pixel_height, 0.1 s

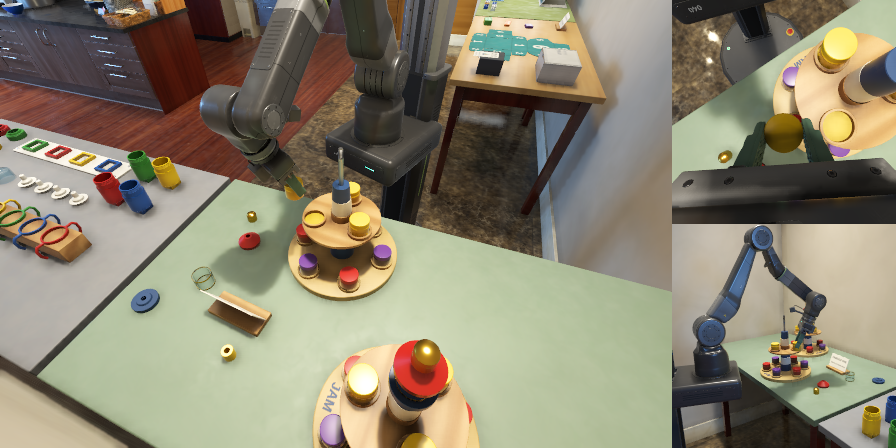R -106 441 552, 32 91 27, 63 0 -78, 40. Base. Camera 626, -2 72 70, 100 3 0

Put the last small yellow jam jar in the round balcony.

R303190199500500499489
